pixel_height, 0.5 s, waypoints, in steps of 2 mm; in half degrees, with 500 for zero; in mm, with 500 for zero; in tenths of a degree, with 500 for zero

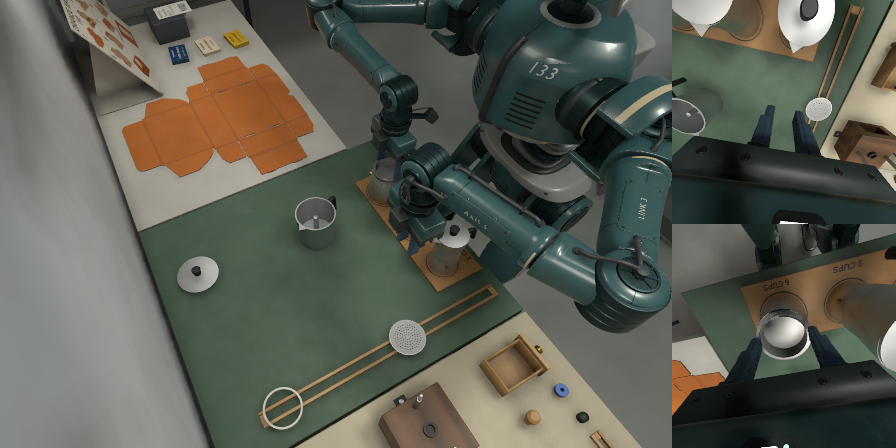R 126 785 724, 0 100 0, 48 0 -88, 65. L 137 712 460, 0 100 0, 46 0 -89, 26. Base. Camera 1674, 0 82 58, 100 0 0

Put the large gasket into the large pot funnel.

R388165443500500500512 L407241481500498500540 B500500500
